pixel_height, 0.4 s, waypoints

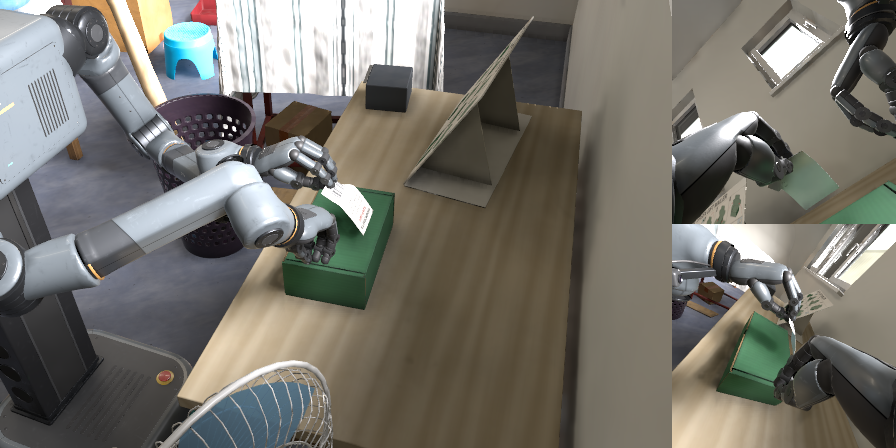R -57 768 834, 8 99 12, 55 -14 82, 0, tips 17 40 124, 24 52 124, 6 50 124, -13 51 121. L -29 726 978, 85 47 -23, -45 88 13, 0, tips 17 -43 123, 24 -54 124, 6 -54 125, -13 -49 119. Base. Camera 926, -1 64 76, 100 2 0

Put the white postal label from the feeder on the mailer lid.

R312252153499499501500t500502499i500498499m500499500r499501500 L326187188500500500501t504479491i499514494m500510495r500500500 B500500500
